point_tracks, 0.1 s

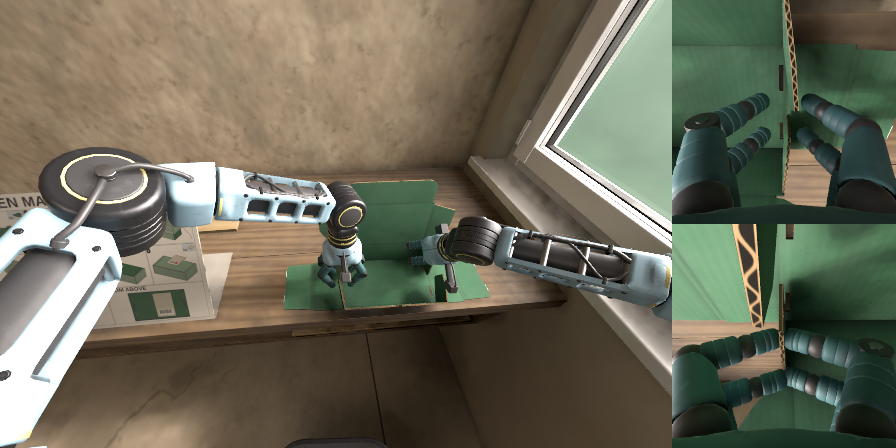R 230 78 640, -4 22 98, -100 5 -5, 0, tips 19 -8 108, 19 6 108, -19 6 107, -19 -5 103. L 13 125 595, 1 72 70, -100 5 -4, 27, tips 18 23 131, 19 -21 130, -19 -21 130, -19 21 130. Base. Head -1 45. Camera 551, 0 -71 -71
0: (446.3, 247.4, 0.523)
1: (428.0, 252.9, 0.641)
2: (420.5, 253.3, 0.640)
3: (0.019, -0.008, 0.108)
4: (0.019, 0.006, 0.108)
5: (-0.019, 0.006, 0.107)
6: (-0.019, -0.005, 0.103)
10: (341.1, 242.0, 0.511)
11: (330.8, 275.7, 0.594)
12: (350.3, 274.7, 0.596)
13: (0.018, 0.023, 0.131)
14: (0.019, -0.021, 0.130)
15: (-0.019, -0.021, 0.130)
16: (-0.019, 0.021, 0.130)
base: (0.000, 0.000, 0.000)
head: (-0.021, 0.782)

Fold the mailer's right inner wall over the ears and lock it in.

0: (445.2, 248.8, 0.529)
1: (427.4, 254.5, 0.646)
2: (419.9, 254.9, 0.645)
3: (0.019, -0.005, 0.106)
4: (0.019, 0.001, 0.105)
5: (-0.019, 0.002, 0.105)
6: (-0.019, -0.003, 0.105)
10: (340.8, 241.7, 0.511)
11: (330.1, 275.6, 0.593)
12: (349.5, 274.5, 0.596)
13: (0.018, 0.021, 0.131)
14: (0.019, -0.019, 0.130)
15: (-0.019, -0.019, 0.130)
16: (-0.019, 0.019, 0.130)
